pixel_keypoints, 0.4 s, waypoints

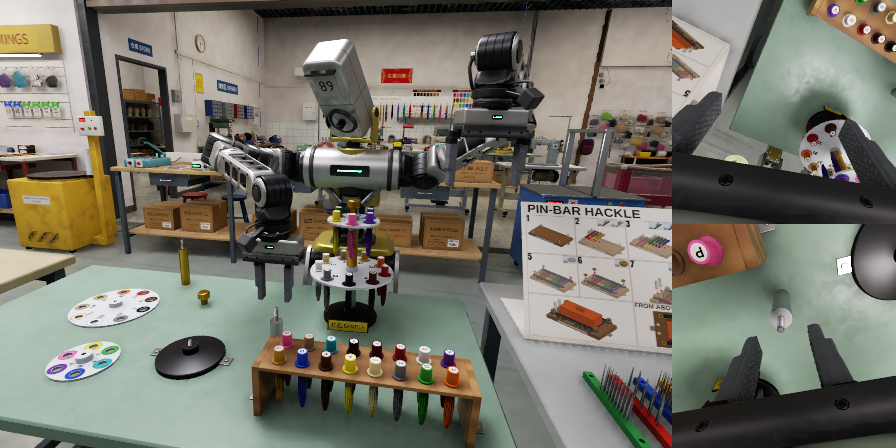R -123 140 719, -2 97 26, -99 -6 16, 44. L 265 -81 646, -2 97 25, -100 0 -7, 110. Base. Camera 477, 2 -97 -26

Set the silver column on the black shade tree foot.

R439577527455660525425655525 L653328500 B500500500
